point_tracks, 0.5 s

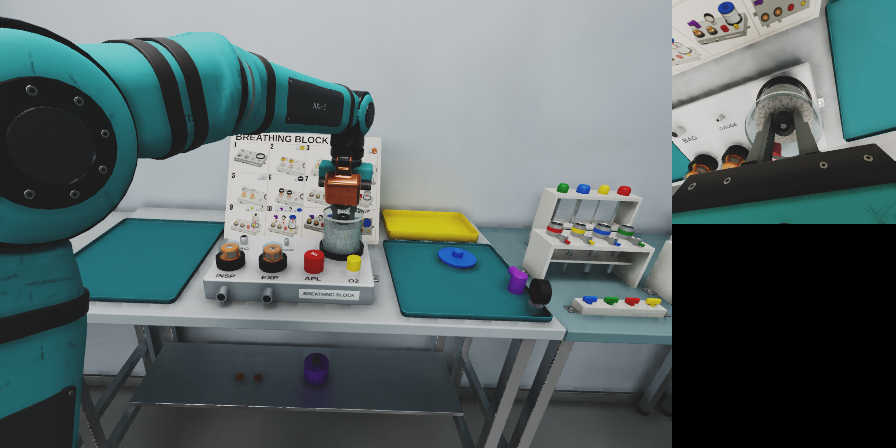R 16 -17 767, -4 91 41, 99 8 -7, 27. Camera 436, 4 -91 -41
0: (345.4, 163.1, 0.717)
1: (331.9, 214.8, 0.768)
2: (352.8, 216.4, 0.765)

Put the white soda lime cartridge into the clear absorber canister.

0: (345.4, 163.7, 0.717)
1: (327.7, 214.9, 0.769)
2: (357.0, 217.3, 0.764)
